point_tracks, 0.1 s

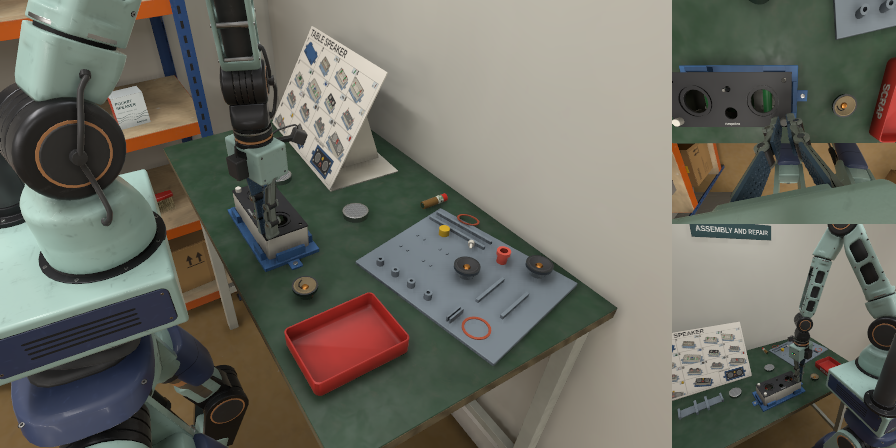R -130 3 890, 3 79 61, 69 42 -58, 11. Base. Camera 635, -3 -79 -62
0: (258.2, 170.4, 0.816)
1: (261.7, 221.0, 0.899)
2: (271.7, 227.9, 0.881)
base: (0.000, 0.000, 0.000)

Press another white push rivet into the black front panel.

0: (257.9, 169.1, 0.814)
1: (263.3, 220.8, 0.894)
2: (269.7, 225.3, 0.883)
